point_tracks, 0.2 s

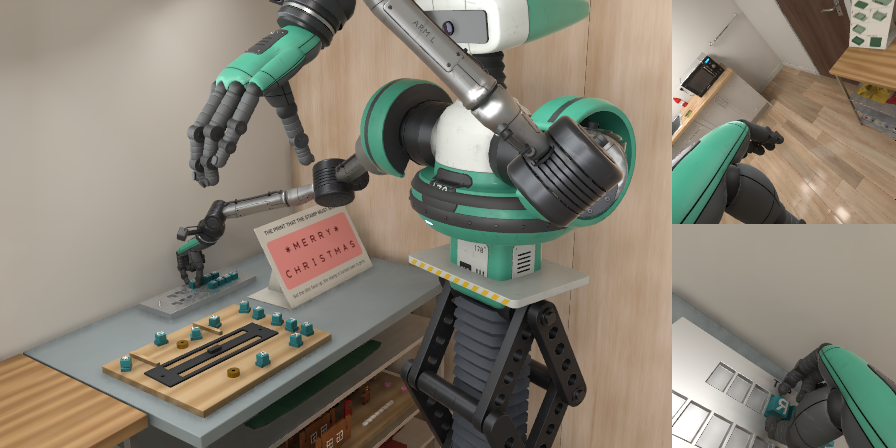R -381 151 1904, 3 96 29, -79 -16 60, 16, tips 15 25 124, 15 68 126, 6 44 72, -10 39 64, -22 39 59. L -82 -63 734, 3 95 30, 84 -19 51, 96, tips 15 12 123, 21 -106 124, 4 -106 125, -13 -107 122, -28 -104 102. Base. Camera 728, -3 -96 -29
0: (187.0, 237.0, 1.869)
1: (195.8, 281.3, 1.894)
2: (186.8, 278.6, 1.915)
3: (0.015, 0.025, 0.124)
4: (0.015, 0.068, 0.126)
5: (0.006, 0.044, 0.072)
6: (-0.010, 0.039, 0.064)
7: (-0.022, 0.039, 0.059)
10: (246.3, 40.5, 0.699)
11: (303.5, 153.5, 0.764)
12: (201.4, 169.8, 0.705)
13: (0.015, 0.012, 0.123)
14: (0.021, -0.106, 0.124)
15: (0.004, -0.106, 0.125)
16: (-0.013, -0.107, 0.122)
17: (-0.028, -0.104, 0.102)
base: (0.000, 0.000, 0.000)

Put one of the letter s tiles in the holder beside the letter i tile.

0: (186.9, 235.7, 1.869)
1: (195.6, 280.0, 1.893)
2: (186.7, 277.3, 1.915)
5: (0.006, 0.044, 0.073)
6: (-0.010, 0.039, 0.065)
7: (-0.021, 0.039, 0.059)
10: (246.3, 40.6, 0.699)
11: (303.5, 153.6, 0.764)
12: (201.4, 169.9, 0.705)
